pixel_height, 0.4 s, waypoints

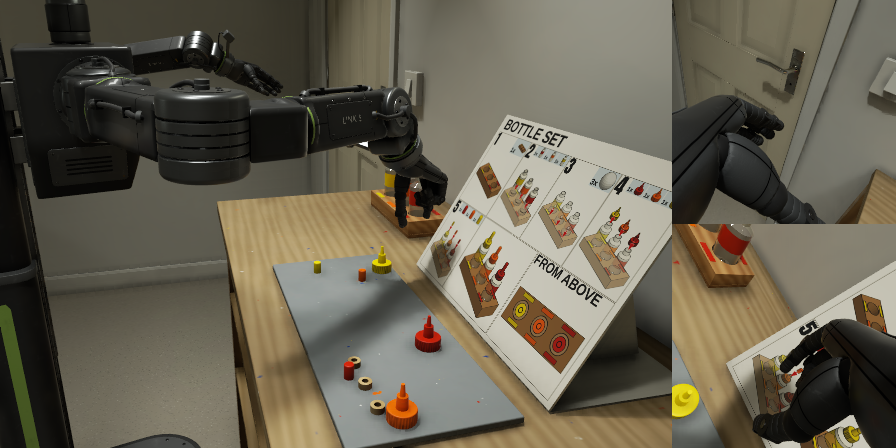R 128 289 869, 1 100 0, 75 -1 67, 28, tips 13 11 105, 13 68 105, 5 36 62, -8 34 55, -18 33 50. L -169 152 1501, 74 61 -26, -33 0 -94, 81, tips 13 10 103, 18 -89 104, 3 -90 105, -11 -90 102, -24 -88 86. Base. Camera 406, 0 33 94, 100 0 0

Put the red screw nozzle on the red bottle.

R426267098499500500501t500500500m499500500r500500499l501500500 L270088254t500500500r500500500 B500500500
